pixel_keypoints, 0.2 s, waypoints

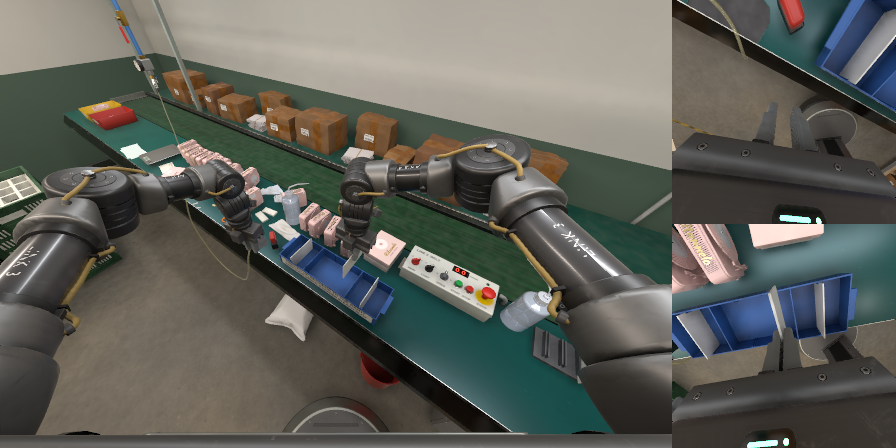R 56 99 704, 0 70 71, 82 40 -40, 2. L -288 82 773, 0 69 72, 93 27 -26, 20. Base. Head 0 46. Camera 746, 0 -70 -72

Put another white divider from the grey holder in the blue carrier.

R506515541504550533507553539 L406498499421537499411531499 B500500500 E499500
